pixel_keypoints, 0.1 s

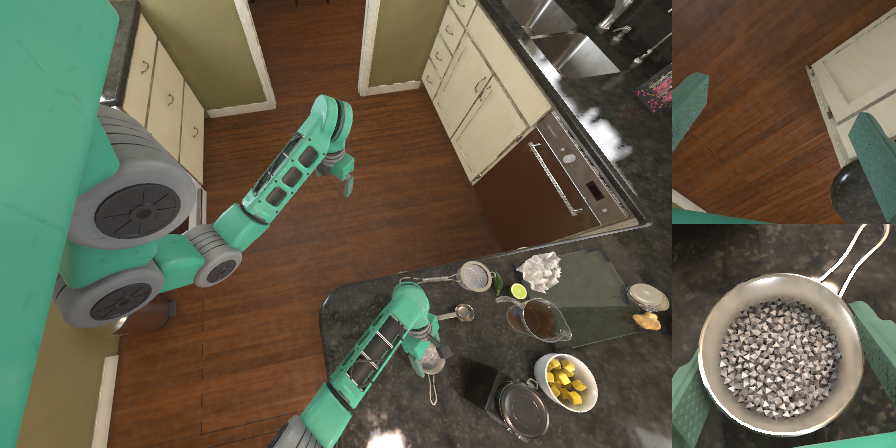R 269 390 665, 37 83 43, -68 55 -48, 88. L -8 -129 702, 2 36 93, 77 59 -24, 104. Base. Head 79 69. Camera 1710, 0 -36 -93

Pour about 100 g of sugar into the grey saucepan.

R582659500597681490583715510
